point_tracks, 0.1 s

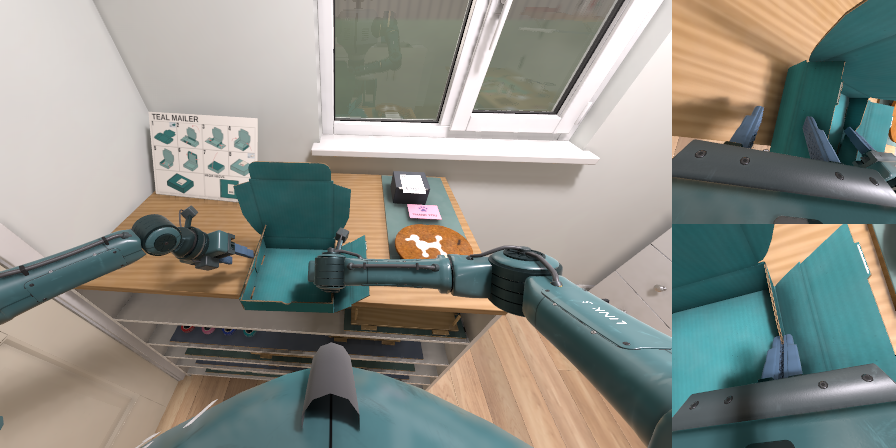R -4 130 659, 3 20 98, 100 2 -3, 3. L -252 85 626, 35 31 88, 92 -28 -27, 57. Base. Camera 1422, 0 -73 -68
0: (331.8, 270.8, 0.541)
1: (329.3, 271.0, 0.659)
2: (337.6, 271.3, 0.659)
10: (197.5, 245.1, 0.520)
11: (249.6, 252.2, 0.616)
12: (225.3, 259.4, 0.636)
base: (0.000, 0.000, 0.000)

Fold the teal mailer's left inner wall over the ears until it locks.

0: (331.3, 272.6, 0.546)
1: (330.0, 272.8, 0.664)
2: (337.5, 273.0, 0.663)
10: (203.3, 248.6, 0.530)
11: (255.9, 254.1, 0.621)
12: (232.3, 262.5, 0.646)
